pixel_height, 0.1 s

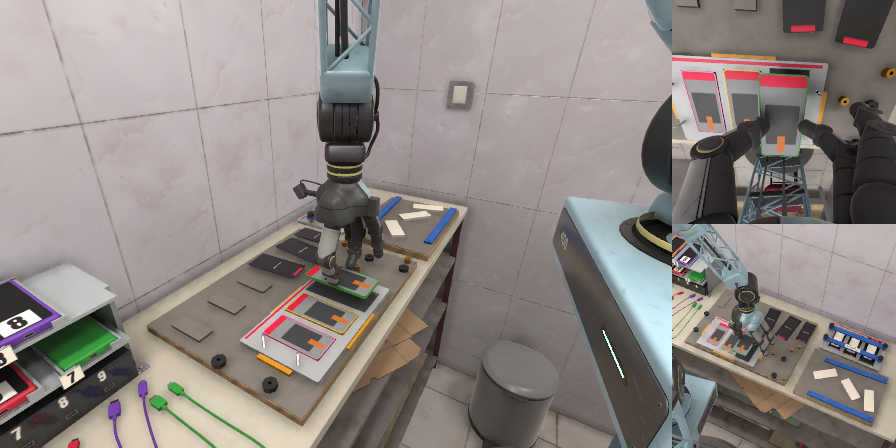R 15 358 556, 0 100 -1, 52 0 85, 38, tips 0 -32 176, 30 95 177, 0 30 179, -30 95 176. Camera 447, 0 43 90, 100 -1 0

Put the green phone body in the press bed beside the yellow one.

R347271073500500499485t500508498i500500500m500487496r500500500
